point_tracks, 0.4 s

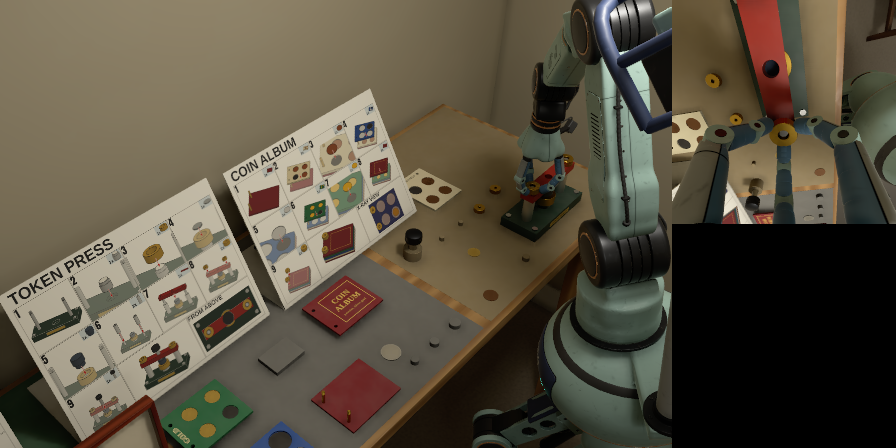R 421 -83 1663, 0 76 65, 13 64 -76, 27, tips 0 -22 146, 18 11 146, -18 10 147. Base. Camera 1132, 0 -76 -65
0: (541.5, 137.4, 1.586)
1: (528.5, 177.7, 1.681)
2: (535.5, 190.9, 1.646)
3: (0.000, -0.022, 0.146)
4: (0.018, 0.011, 0.146)
5: (-0.018, 0.010, 0.147)
base: (0.000, 0.000, 0.000)

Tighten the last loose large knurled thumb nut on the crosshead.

0: (541.7, 137.0, 1.585)
1: (522.6, 175.8, 1.685)
2: (541.6, 192.2, 1.641)
3: (0.000, -0.031, 0.146)
4: (0.027, 0.015, 0.146)
5: (-0.028, 0.016, 0.146)
